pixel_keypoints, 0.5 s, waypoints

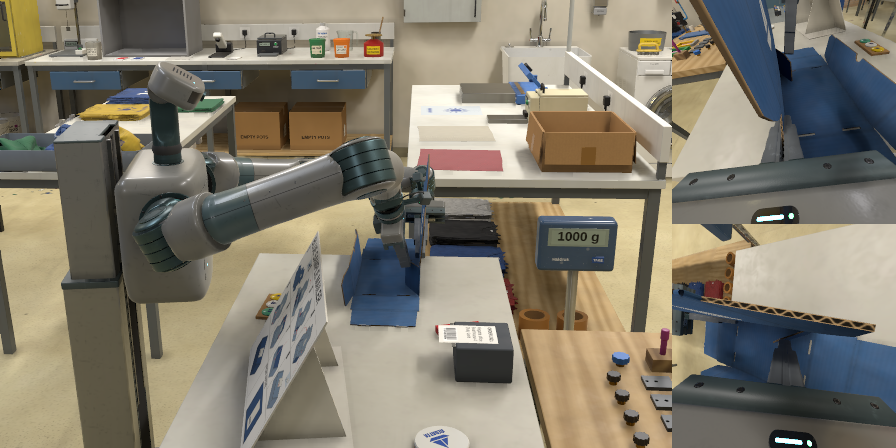R 168 91 1989, 25 68 69, -9 73 -68, 0. L 225 75 2184, -9 78 -62, -99 -2 11, 3. Base. Camera 1617, -2 -95 -33

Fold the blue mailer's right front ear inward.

R517485484523535483522544483 L584490500579541500585542500 B500500500
